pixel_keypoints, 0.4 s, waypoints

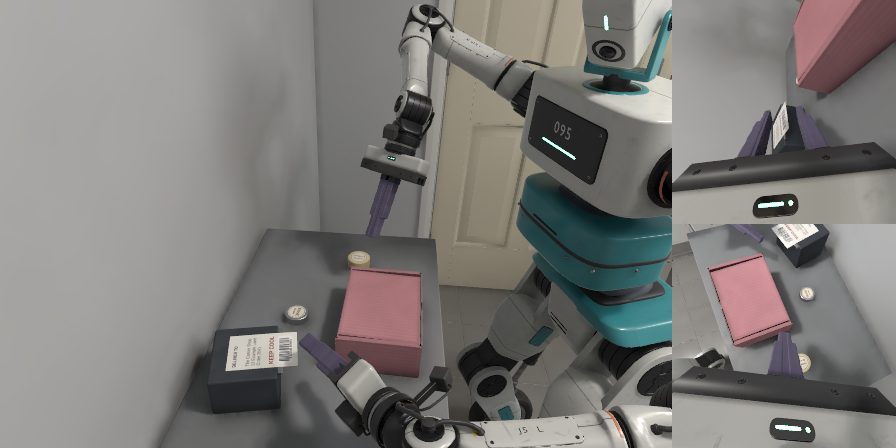R 77 15 978, -30 95 11, -79 -31 53, 0. L -29 205 754, -53 -21 82, 45 75 48, 46. Base. Camera 661, -1 -86 -52

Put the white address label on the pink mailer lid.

R554426500540512500532507500 L516756501483714501465676499 B500500500
